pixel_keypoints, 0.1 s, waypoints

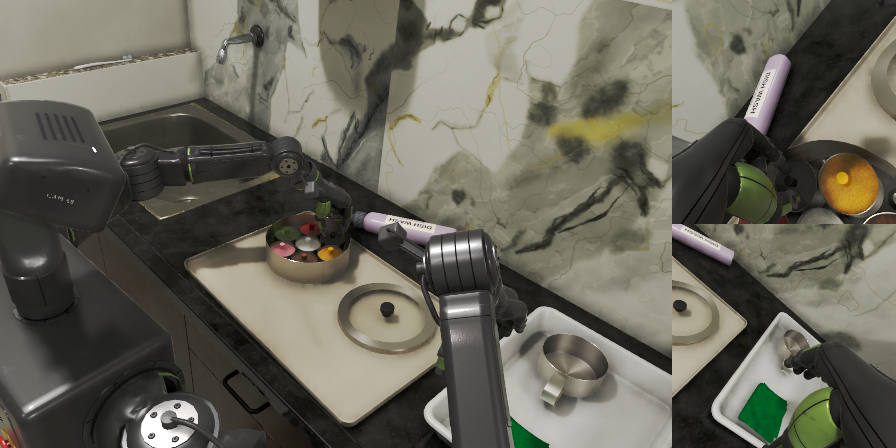R 175 158 740, -6 83 55, 68 -37 63, 96, tips 15 -12 123, 21 106 124, 4 106 125, -13 107 122, -28 104 102. L -6 18 1254, -5 84 54, -93 16 -33, 7, tips 15 -31 124, 15 -62 125, 7 -45 66, -10 -42 58, -22 -41 53. Base. Camera 768, 6 -83 -55

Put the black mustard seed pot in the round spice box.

R647569500605708500650643500 L499439498489511498503507499t501504500i499497500m500501504r500501505l501501504 B500500500
